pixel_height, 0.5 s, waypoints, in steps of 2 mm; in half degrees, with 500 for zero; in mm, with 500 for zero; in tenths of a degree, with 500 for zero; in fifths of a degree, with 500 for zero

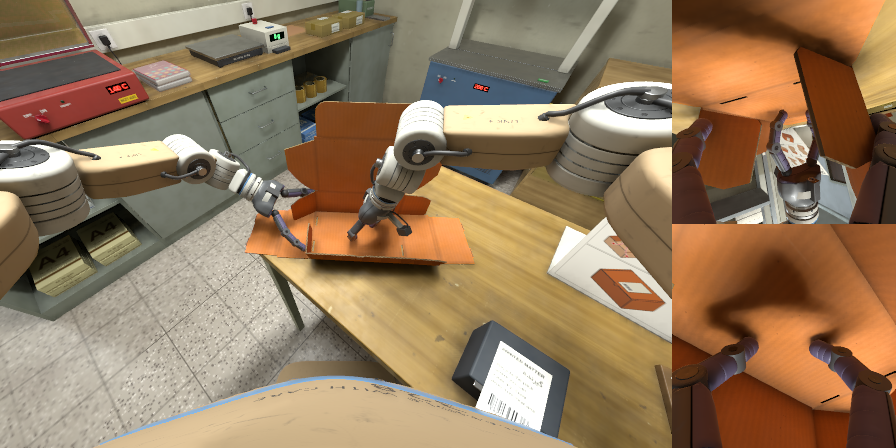R 73 481 360, -16 97 19, -78 0 -63, 46, tips 0 -31 146, 0 31 146. L -62 458 371, 81 57 -14, 27 -16 95, 126, tips 0 82 141, 0 -74 145. Base. Head 0 52. Camera 1360, 0 79 62, 100 0 0

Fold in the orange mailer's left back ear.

R363231435500500499501t500499502i500500503 L310222443516502497500t500494504i500498499 B500500500
